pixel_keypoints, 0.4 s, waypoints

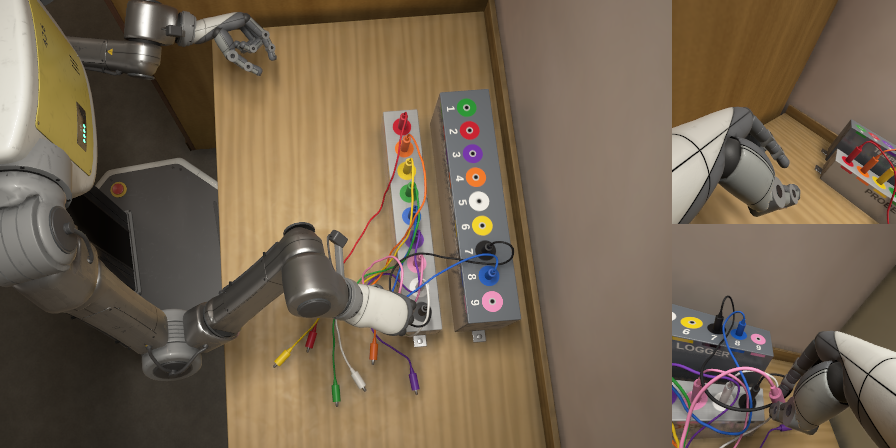R 102 143 1238, 17 15 97, 92 32 -21, 2, tips 16 37 134, 17 62 136, 7 48 68, -11 46 60. L -145 -323 1421, 66 66 35, -65 74 -18, 12, tips 15 -30 134, 17 -71 135, 7 -47 80, -11 -44 71. Base. Camera 1460, -1 -24 -97

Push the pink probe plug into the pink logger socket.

R595625493601596490610603491t504532486i506468484m500500500r500501500 L384188500422264500431250500t500499500i500500500m500500500r500500500 B500500500
